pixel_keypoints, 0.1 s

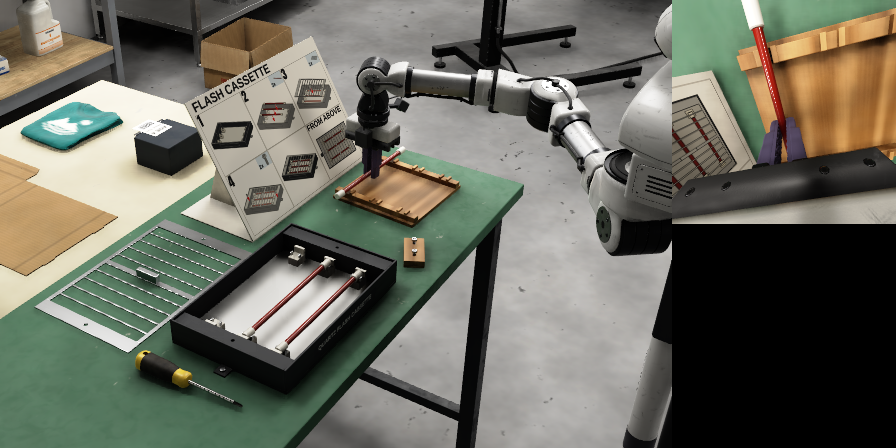R 78 -116 1999, 0 84 54, 81 32 -49, 9. Base. Camera 1020, 0 -84 -54

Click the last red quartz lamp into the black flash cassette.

R535329489530402488537405490
